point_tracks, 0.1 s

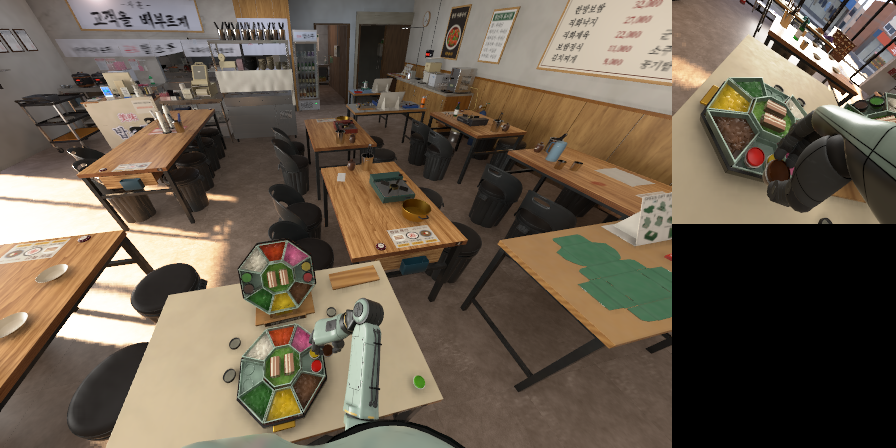R -29 437 785, 1 77 64, -100 -5 8, 30, tips 19 31 149, 31 80 150, 8 80 150, -14 52 68. Base. Head 38 40. Camera 1764, 0 -77 -64
0: (325.4, 332.3, 0.707)
1: (333.9, 348.4, 0.783)
2: (319.8, 347.2, 0.786)
3: (0.019, 0.031, 0.149)
4: (0.031, 0.080, 0.150)
5: (0.008, 0.080, 0.150)
6: (-0.014, 0.052, 0.068)
base: (0.000, 0.000, 0.000)
head: (0.662, 0.698)

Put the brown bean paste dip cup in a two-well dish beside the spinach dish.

0: (307.2, 337.7, 0.696)
1: (315.2, 352.6, 0.774)
2: (305.1, 353.1, 0.773)
3: (0.019, 0.039, 0.148)
4: (0.030, 0.077, 0.150)
5: (0.007, 0.077, 0.149)
